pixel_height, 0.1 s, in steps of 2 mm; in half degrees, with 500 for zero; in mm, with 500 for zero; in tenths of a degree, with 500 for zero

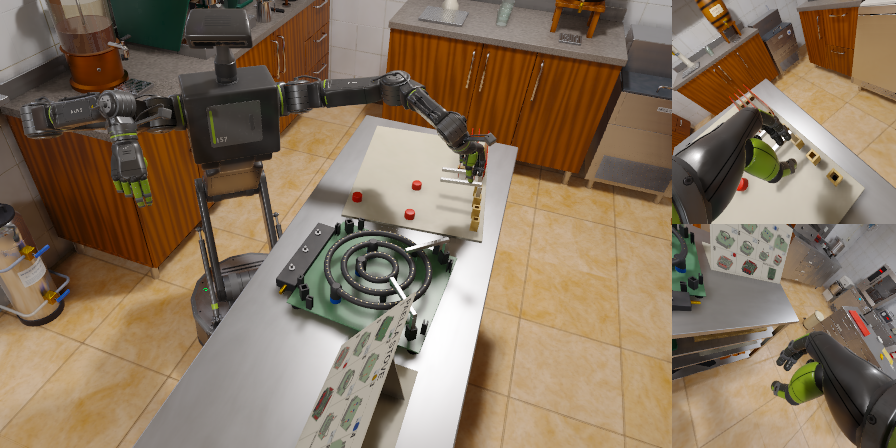R -444 780 989, 0 100 0, 32 0 -95, 24, tips 15 28 125, 23 66 125, 6 66 125, -10 40 66, -22 39 59. L 441 885 1261, 19 97 -13, -59 1 -81, 28, tips 15 -25 124, 23 -69 125, 6 -68 125, -10 -40 66, -21 -39 60. Base. Camera 1948, 2 65 76, 100 -3 0

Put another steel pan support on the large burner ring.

R144196584500500500501t499500500i500500500m500500500r500500500l500500500 L476170526498469495501t500500500i500499500m500500500r500500499l500500500 B500500500
